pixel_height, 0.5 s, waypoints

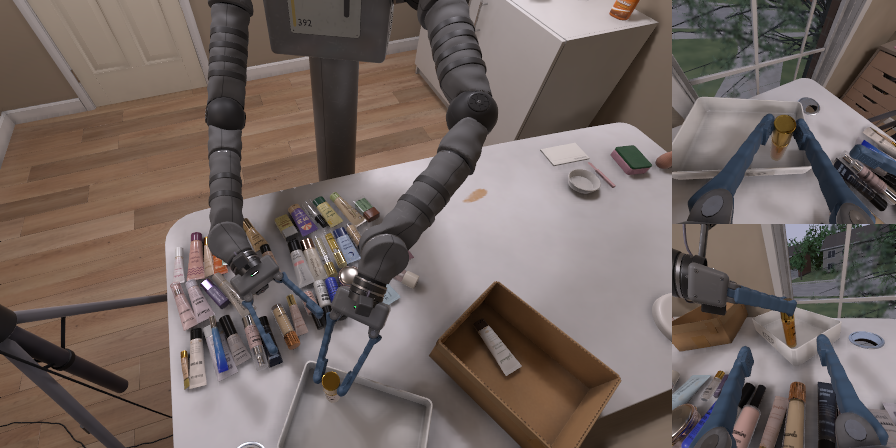R -95 719 260, 64 21 -74, -76 0 -65, 100. L -18 690 155, -38 50 -78, -90 0 44, 31. Camera 818, -1 81 59, 100 2 0

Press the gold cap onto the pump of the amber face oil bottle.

R295328098501500501500 L331380122500500499470
